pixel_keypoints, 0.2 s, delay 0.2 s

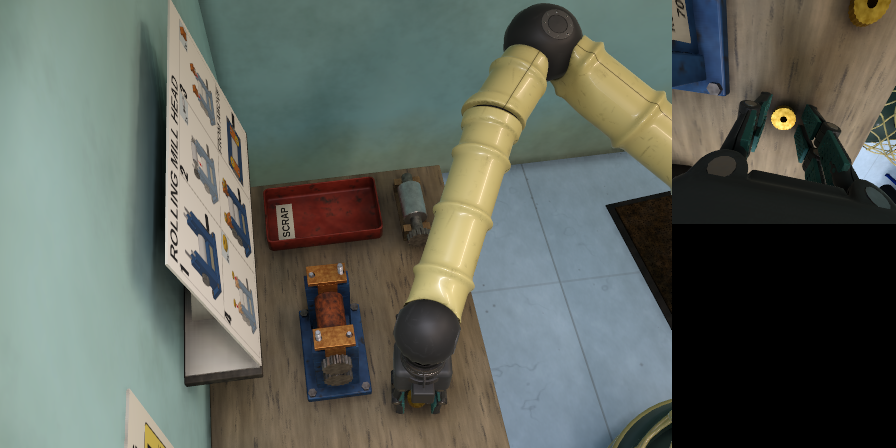R 129 269 1158, 4 55 83, 100 0 -4, 42. Camera 1143, -4 -55 -84

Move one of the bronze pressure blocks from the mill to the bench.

R587690462557737464601733469
